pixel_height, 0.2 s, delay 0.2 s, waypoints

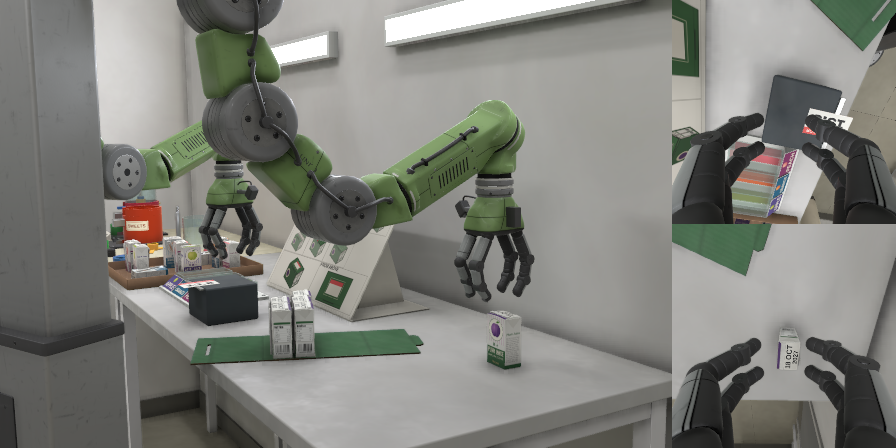R 249 263 1198, 0 100 -1, 86 0 51, 49, tips 19 -33 147, 18 32 147, -18 32 147, -18 -33 147. L -221 249 1555, 0 100 0, -77 0 -64, 45, tips 18 31 147, 18 -31 147, -18 -31 147, -18 30 146. Base. Camera 387, 0 13 99, 100 2 0

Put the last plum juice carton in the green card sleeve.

R506288124500515500501t500500500m500500500r500500500 L231249138500500500501t500500500i500500500m500500500r500500501 B500500500
